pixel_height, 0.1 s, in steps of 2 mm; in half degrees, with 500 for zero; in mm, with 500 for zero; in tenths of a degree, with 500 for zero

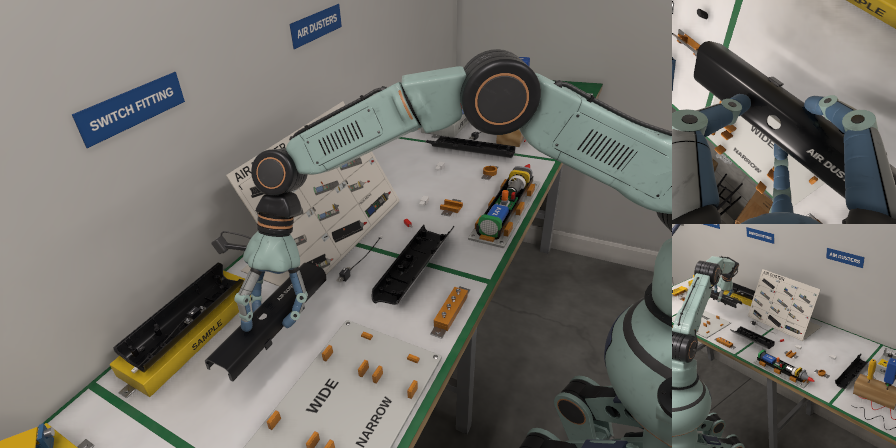R -191 584 617, -23 91 -35, 49 42 77, 65, tips 0 -48 146, 33 15 148, -34 15 148. Base. Camera 1498, -7 55 83, 99 12 0

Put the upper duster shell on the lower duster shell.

R289290460500500499485i485498497m516498497 B500500500
